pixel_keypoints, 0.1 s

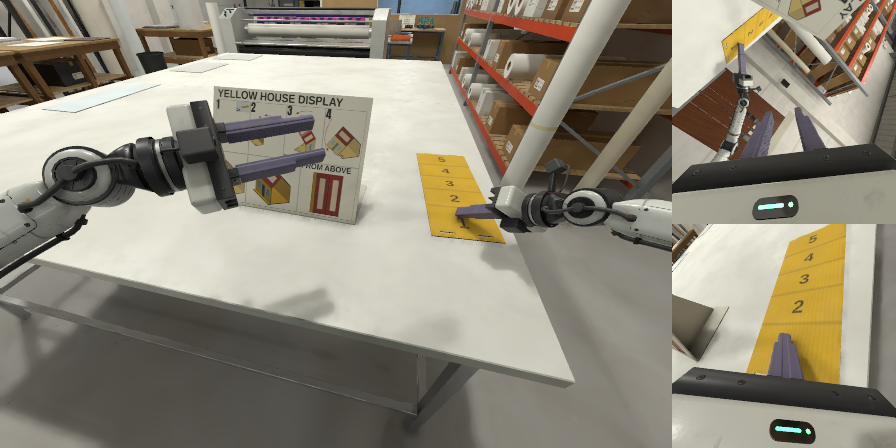R 327 -30 655, -36 -1 93, 85 40 33, 0. L -37 -120 362, 92 -27 29, -31 -94 12, 41. Base. Head 0 41. Camera 1362, 0 -75 -66

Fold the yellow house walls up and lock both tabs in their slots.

R673494456620496456627502462 L401405546478355544491406522 B500500500
